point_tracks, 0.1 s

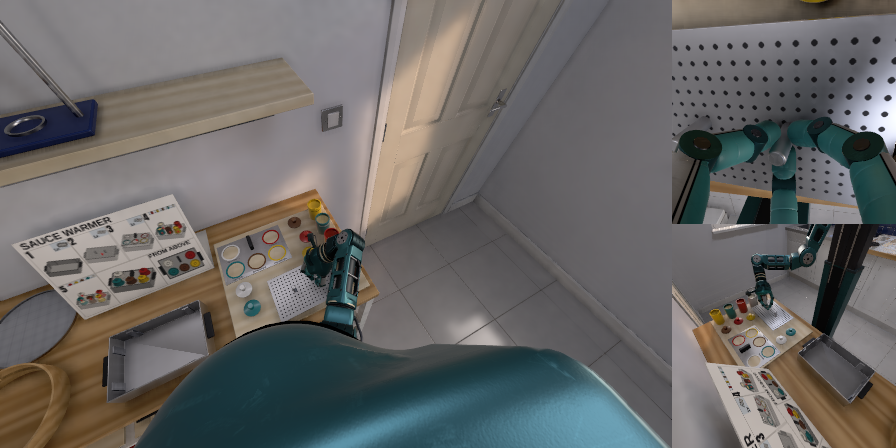R -68 186 856, -17 63 76, 98 20 5, 7, tips 0 -12 152, 10 6 152, -10 6 152. Base. Camera 1720, 0 -58 -82
0: (319.2, 258.6, 0.765)
1: (311.3, 276.2, 0.855)
2: (319.0, 277.6, 0.857)
3: (0.000, -0.012, 0.152)
4: (0.010, 0.006, 0.152)
5: (-0.010, 0.006, 0.152)
base: (0.000, 0.000, 0.000)

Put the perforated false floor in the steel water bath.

0: (314.8, 258.6, 0.729)
1: (306.5, 276.9, 0.819)
2: (315.3, 278.6, 0.820)
3: (0.000, 0.007, 0.141)
4: (-0.014, -0.008, 0.134)
5: (0.015, -0.008, 0.134)
base: (0.000, 0.000, 0.001)
